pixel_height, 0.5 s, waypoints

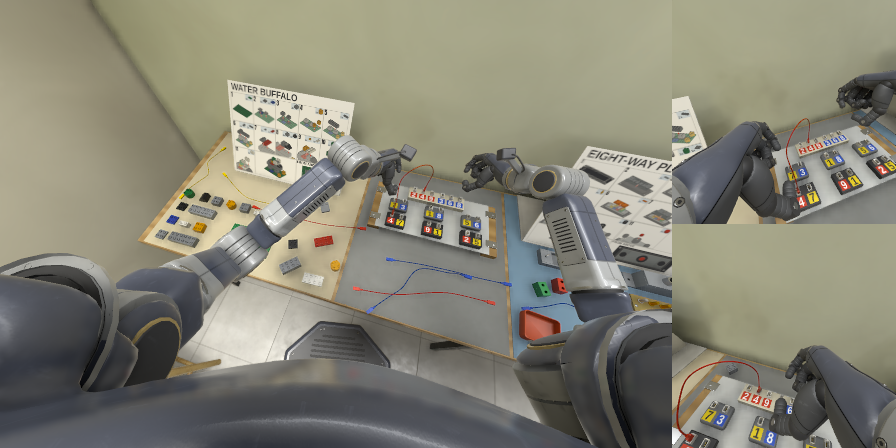R 366 524 449, -45 87 22, 34 -6 94, 18, tips 17 24 106, 17 70 107, 6 43 75, -10 40 67, -21 39 59. L 170 504 421, 49 87 -11, -27 4 -96, 29, tips 16 -16 107, 16 -78 107, 6 -43 74, -10 -40 66, -21 -39 60. Base. Camera 731, 0 87 49, 100 0 0

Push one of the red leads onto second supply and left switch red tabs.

R462178206500500500501t500500500i500500500m500500500r500500500l500500501 L397182220500500500488t501488499i501512500m500500500r500500500l500500500 B500500500
